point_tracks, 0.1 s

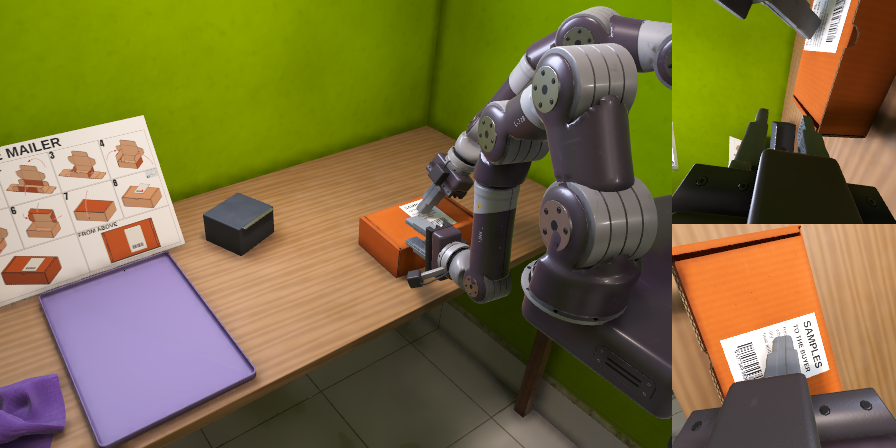R 201 -38 1300, -48 69 54, -41 -72 56, 0. L 158 16 1162, -45 -37 81, 5 90 44, 36. Base. Camera 790, 2 -83 -56
0: (455.2, 166.7, 1.235)
1: (426.0, 209.4, 1.295)
2: (421.6, 203.1, 1.306)
10: (449.6, 255.5, 1.064)
11: (413.2, 243.1, 1.174)
12: (413.4, 218.4, 1.149)
base: (0.000, 0.000, 0.000)

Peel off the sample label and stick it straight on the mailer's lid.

0: (455.0, 169.2, 1.239)
1: (425.9, 211.7, 1.298)
2: (421.6, 205.4, 1.309)
10: (433.1, 247.9, 1.030)
11: (396.2, 245.2, 1.141)
12: (393.5, 216.1, 1.120)
